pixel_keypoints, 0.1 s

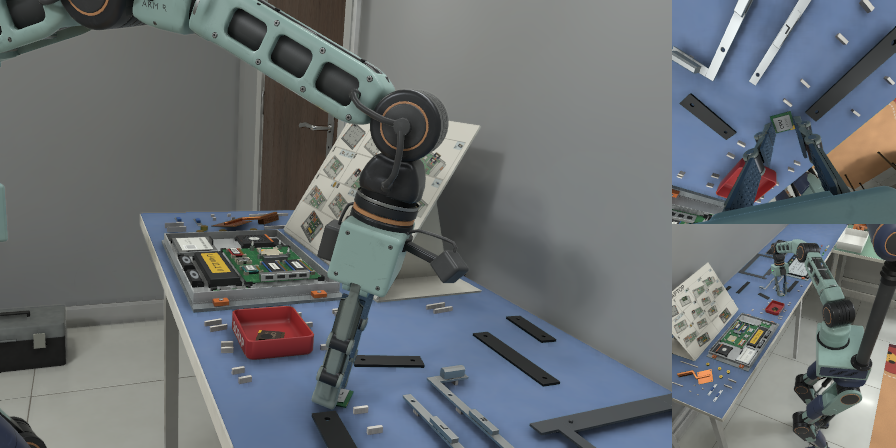R -2 165 646, -26 92 28, -26 21 -94, 34. Base. Camera 329, 7 -97 -23

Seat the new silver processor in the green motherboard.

R528541495505678493490706500 B500500500
